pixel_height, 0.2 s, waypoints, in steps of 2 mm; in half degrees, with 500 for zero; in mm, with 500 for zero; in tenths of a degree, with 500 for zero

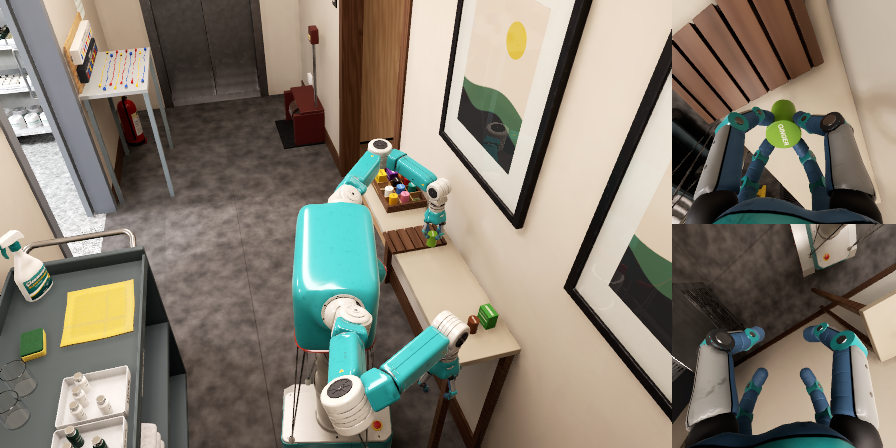R 256 1147 724, 0 100 0, 91 0 42, 59, tips 0 -36 123, 36 0 123, 0 36 123, -36 0 123. L 373 1311 1488, 1 100 -1, 86 0 51, 32, tips 0 22 124, 23 0 123, 0 -23 124, -23 0 123. Base. Camera 2276, 0 65 76, 100 1 0

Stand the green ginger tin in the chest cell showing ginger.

R437382565500500500501t500501500i500500500m500500500r500500500 L429222483501495501485t500490496i486500494m500515494r511500495 B500500500
